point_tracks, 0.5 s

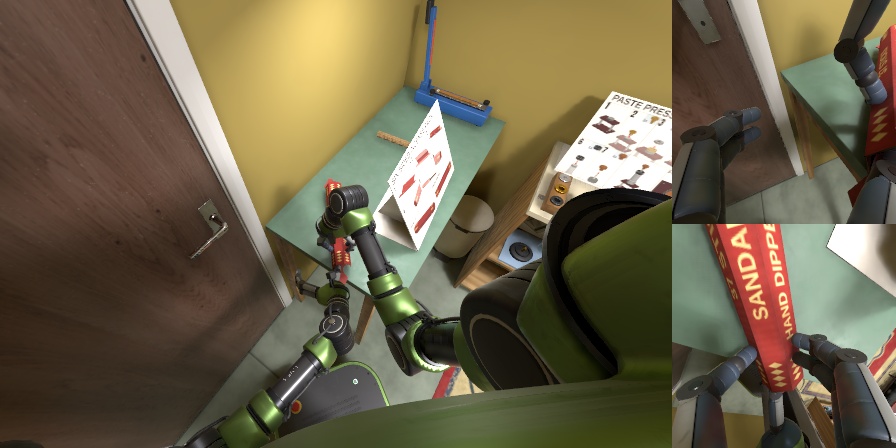R 19 71 884, 26 53 81, 97 -13 -22, 38, tips 0 -39 146, 12 16 146, -12 16 147. L -81 147 864, -62 -43 65, 78 -30 55, 121, tips 0 106 125, 12 -33 147, -12 -33 147. Base. Head -20 57. Camera 1660, 0 -54 -84
0: (330.8, 225.7, 0.786)
1: (332.1, 246.7, 0.890)
2: (350.3, 244.7, 0.877)
3: (0.000, -0.039, 0.146)
4: (0.012, 0.016, 0.146)
5: (-0.012, 0.016, 0.147)
10: (332.7, 294.4, 0.785)
11: (326.7, 262.4, 0.903)
12: (288.1, 280.5, 0.824)
13: (0.000, 0.106, 0.125)
14: (0.012, -0.033, 0.147)
15: (-0.012, -0.033, 0.147)
base: (0.000, 0.000, 0.000)
head: (-0.351, 0.999)

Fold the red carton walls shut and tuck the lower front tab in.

0: (330.7, 225.8, 0.789)
1: (332.4, 246.7, 0.892)
2: (349.8, 244.8, 0.880)
5: (-0.012, 0.014, 0.146)
10: (332.6, 295.3, 0.799)
11: (322.5, 266.1, 0.912)
12: (290.2, 280.3, 0.834)
13: (0.000, 0.099, 0.131)
15: (-0.012, -0.032, 0.147)
head: (-0.352, 0.999)
